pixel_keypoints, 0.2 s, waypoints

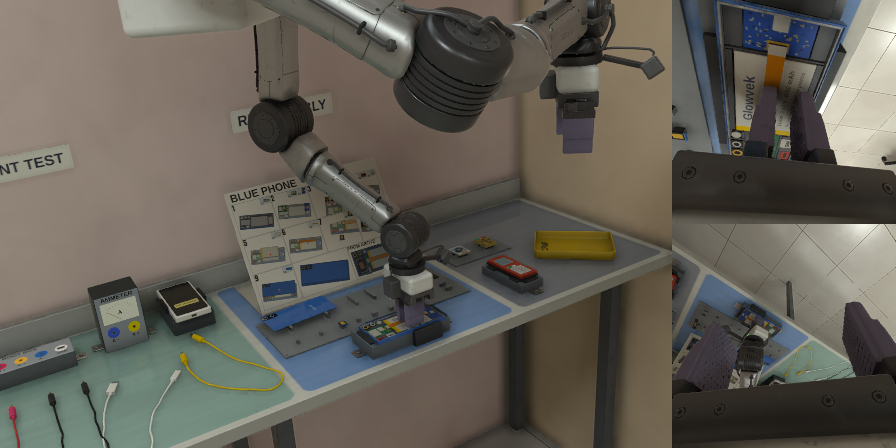R 345 -129 1006, 10 93 36, -20 38 -90, 94. L 145 180 1351, 9 93 37, 48 28 -83, 16. Camera 721, -10 -93 -36

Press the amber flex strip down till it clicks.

R737240500 L569554500578642500568631500
